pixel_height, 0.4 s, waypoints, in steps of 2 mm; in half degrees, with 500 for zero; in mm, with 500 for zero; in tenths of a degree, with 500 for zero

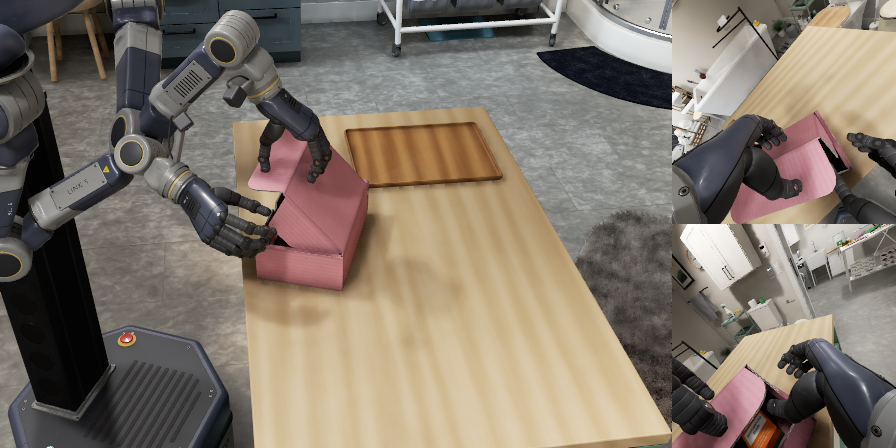R -109 796 1038, 89 43 14, 15 0 -99, 48, tips 15 13 125, 24 76 126, 4 76 125, -12 76 122, -29 77 111. L -71 737 1110, -14 99 2, -98 -14 11, 63, tips 15 -8 125, 21 -86 126, 4 -86 125, -13 -86 121, -28 -88 110. Base. Camera 1783, 1 61 79, 100 -1 0

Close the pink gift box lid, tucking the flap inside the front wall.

R246231499500490500548t500477499i496526500m500528500r499528499l502523494 L288169522500500500499t499500500m500500500r500499500l500500500 B500500500
